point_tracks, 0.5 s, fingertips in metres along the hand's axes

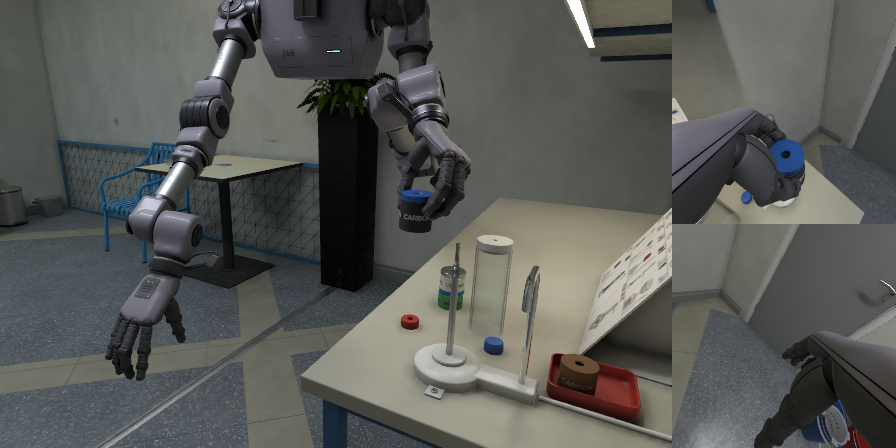R -315 231 783, 0 96 28, -33 26 -91, 96, tips 15 -12 123, 26 105 124, 5 106 125, -16 106 122, -40 102 103. L 121 -28 650, -39 92 -2, -59 -23 78, 39, tips 15 -20 124, 23 -75 125, 5 -73 125, -12 -42 56, -28 -40 51. Base. Camera 1226, 0 -96 -28
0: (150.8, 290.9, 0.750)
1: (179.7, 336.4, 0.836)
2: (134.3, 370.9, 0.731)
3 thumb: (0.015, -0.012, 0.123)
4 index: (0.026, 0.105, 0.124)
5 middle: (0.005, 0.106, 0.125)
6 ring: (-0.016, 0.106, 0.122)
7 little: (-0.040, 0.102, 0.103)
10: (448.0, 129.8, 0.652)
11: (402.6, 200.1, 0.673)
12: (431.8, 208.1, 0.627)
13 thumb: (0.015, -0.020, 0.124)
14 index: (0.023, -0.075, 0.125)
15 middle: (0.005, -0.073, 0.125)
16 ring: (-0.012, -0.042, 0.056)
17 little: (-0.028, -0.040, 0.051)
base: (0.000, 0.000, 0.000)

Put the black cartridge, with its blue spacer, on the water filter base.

0: (150.9, 290.9, 0.750)
1: (179.8, 336.5, 0.835)
2: (134.3, 370.9, 0.730)
10: (479.8, 125.4, 0.623)
11: (441.7, 202.6, 0.625)
12: (471.2, 207.6, 0.598)
13 thumb: (0.017, -0.041, 0.119)
14 index: (0.022, -0.063, 0.123)
15 middle: (0.005, -0.063, 0.122)
17 little: (-0.027, -0.040, 0.051)
